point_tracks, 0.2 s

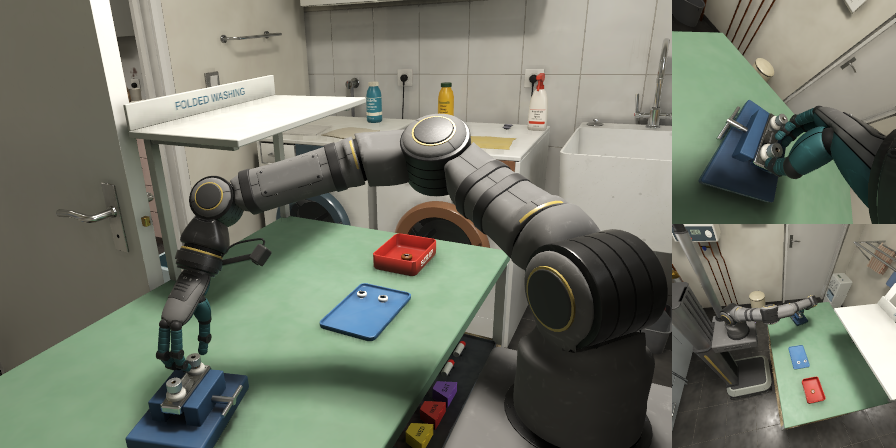R -199 182 740, 5 92 38, -49 36 -79, 27, tips 13 20 104, 20 59 105, 6 59 105. Base. Camera 512, -6 -93 -36
0: (176.7, 277.8, 0.695)
1: (202.7, 345.4, 0.759)
2: (178.9, 363.9, 0.722)
3: (0.013, 0.020, 0.104)
4: (0.020, 0.059, 0.105)
5: (0.006, 0.059, 0.105)
base: (0.000, 0.000, 0.000)

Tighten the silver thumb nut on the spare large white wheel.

0: (177.9, 277.8, 0.698)
1: (196.0, 347.1, 0.759)
2: (188.7, 363.4, 0.724)
3: (0.013, 0.025, 0.104)
4: (0.020, 0.055, 0.105)
5: (0.006, 0.054, 0.105)
